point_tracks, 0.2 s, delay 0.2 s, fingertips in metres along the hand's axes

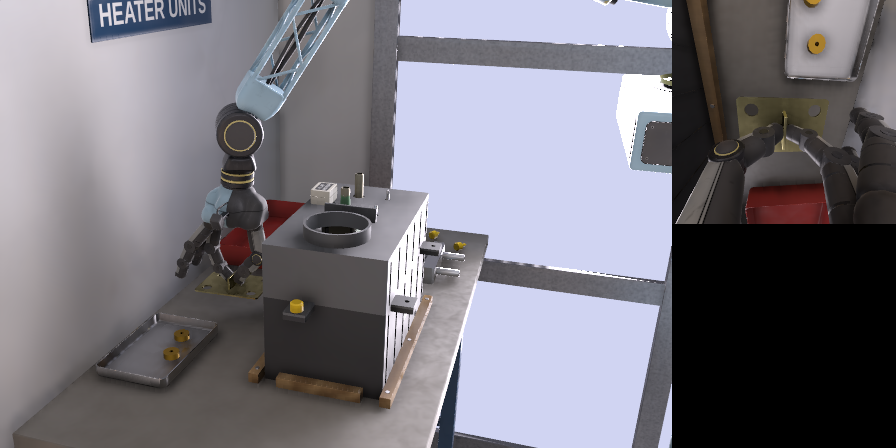R -192 91 1333, -8 92 38, -95 -18 24, 0, tips 0 -11 175, 30 95 176, 0 9 178, -30 96 176. Base. Camera 651, 2 -94 -35
0: (235.3, 212.3, 1.288)
1: (238.3, 272.2, 1.331)
2: (228.6, 270.1, 1.336)
3 thumb: (0.000, -0.011, 0.175)
4 index: (0.030, 0.095, 0.176)
5 middle: (0.000, 0.009, 0.178)
6 ring: (-0.030, 0.096, 0.176)
base: (0.000, 0.000, 0.000)

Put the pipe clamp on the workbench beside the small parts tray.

0: (237.5, 242.3, 1.309)
1: (239.9, 300.4, 1.352)
2: (230.4, 298.1, 1.357)
3 thumb: (0.000, 0.006, 0.167)
5 middle: (0.000, -0.018, 0.163)
